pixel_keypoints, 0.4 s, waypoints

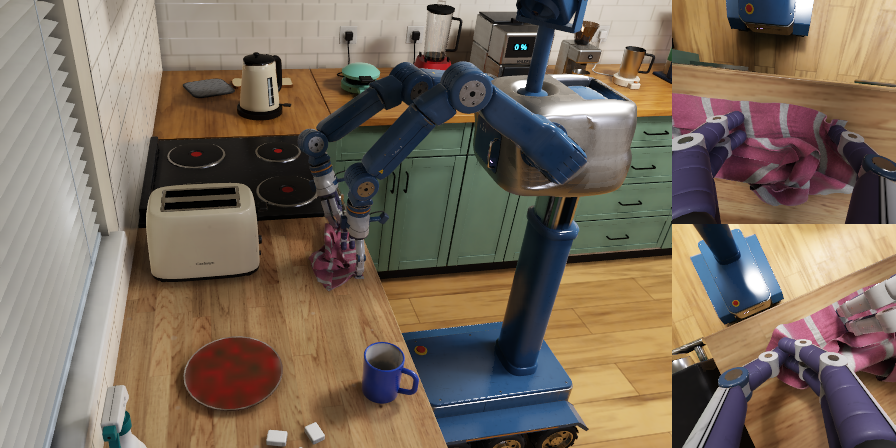R 9 -10 1663, 30 88 36, -20 42 -88, 0, tips 0 -4 146, 12 2 146, -12 7 148. L 45 86 1550, -7 80 60, 23 59 -77, 93, tips 0 59 145, 12 -51 147, -12 -50 147. Camera 931, 5 -84 -54

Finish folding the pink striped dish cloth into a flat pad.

R489436500503491500502496500t500516492i500490495m500486493 L522495494521565502516534488t500486500i500517500m500519500
